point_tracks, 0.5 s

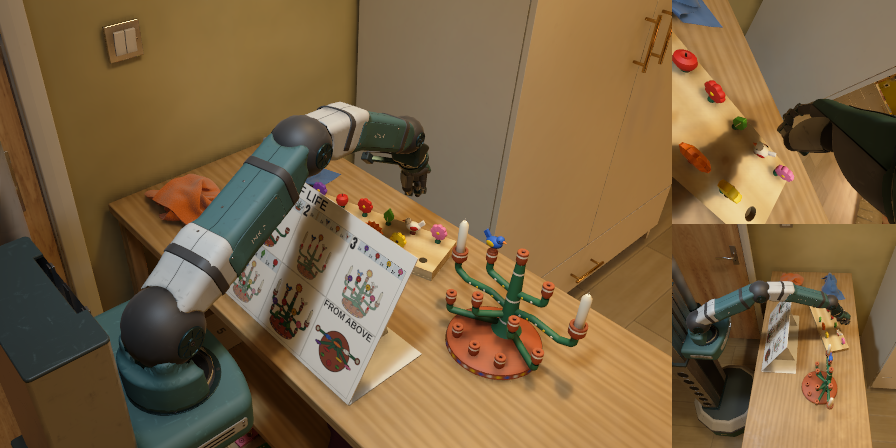R 177 -43 1574, 4 89 45, 41 -42 81, 0, tips 32 78 95, 29 110 121, 5 40 64. Base. Camera 1015, 1 -80 -60
0: (414.3, 154.1, 1.520)
1: (412.1, 205.7, 1.566)
2: (414.9, 202.2, 1.582)
3: (0.032, 0.078, 0.095)
4: (0.029, 0.110, 0.121)
5: (0.005, 0.040, 0.064)
base: (0.000, 0.000, 0.000)

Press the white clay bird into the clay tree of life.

0: (413.0, 152.6, 1.523)
1: (411.2, 204.2, 1.569)
2: (414.0, 200.6, 1.586)
3: (0.032, 0.075, 0.099)
4: (0.028, 0.109, 0.122)
5: (0.006, 0.040, 0.066)
